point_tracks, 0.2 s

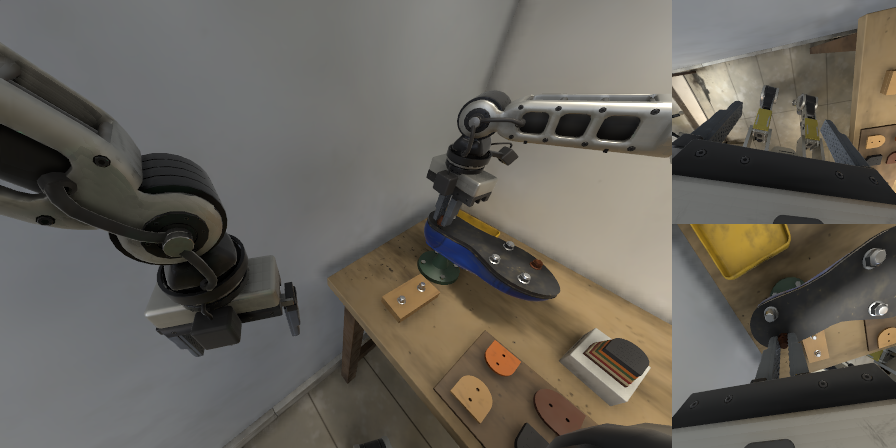R 231 -15 503, 0 74 67, 43 61 -67, 13. L -115 143 303, 0 74 67, 98 -14 16, 110. Base. Camera 491, 0 -74 -67
0: (462.4, 165.7, 0.423)
1: (436.8, 211.8, 0.514)
2: (448.0, 220.7, 0.492)
10: (214.2, 280.3, 0.222)
11: (296.7, 323.1, 0.313)
12: (192.7, 344.6, 0.292)
base: (0.000, 0.000, 0.000)

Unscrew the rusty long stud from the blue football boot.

0: (462.5, 165.9, 0.423)
1: (437.6, 214.5, 0.507)
2: (447.0, 217.9, 0.499)
